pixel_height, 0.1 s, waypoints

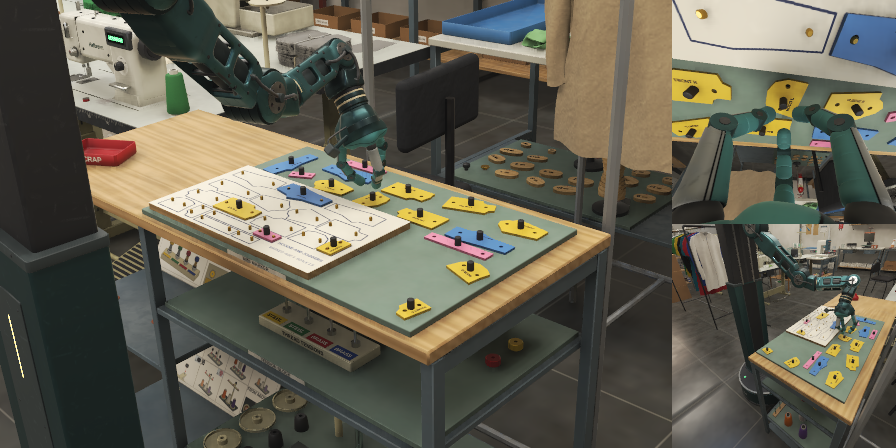R 35 658 1631, 16 97 20, -39 -13 91, 24, tips 0 -20 152, 18 10 153, -18 10 153. Base. Camera 725, -2 42 91, 100 5 0

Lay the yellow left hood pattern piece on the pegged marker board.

R370178062500500500499t500499500i499499499m500500500 B500500501
